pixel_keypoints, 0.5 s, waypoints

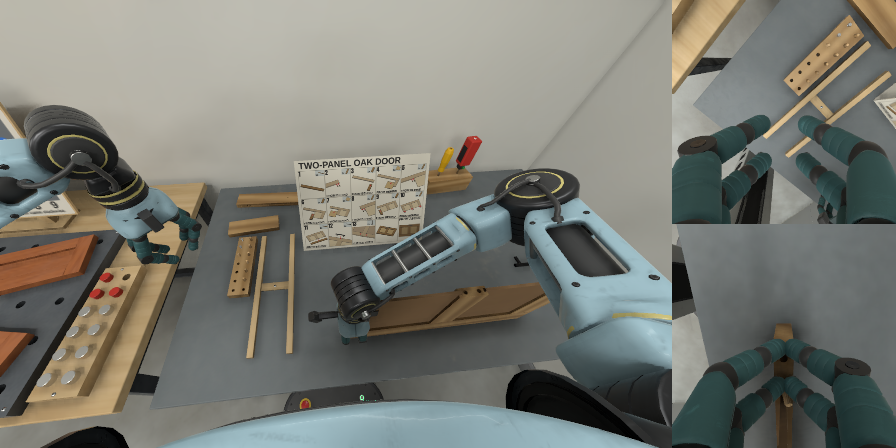R 38 254 553, 3 63 78, -11 -77 63, 0, tips 19 -5 131, 19 8 131, -19 6 131, -19 -6 131. L -307 43 434, 0 63 78, 63 -61 49, 22, tips 18 19 131, 19 -19 131, -19 -19 131, -19 19 131. Base. Camera 667, 0 -63 -78

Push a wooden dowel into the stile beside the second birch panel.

R516628489t500502499i500497498m500497499r500503499 L299467499353520503329544497i500499500m500501500r500499500 B500501500
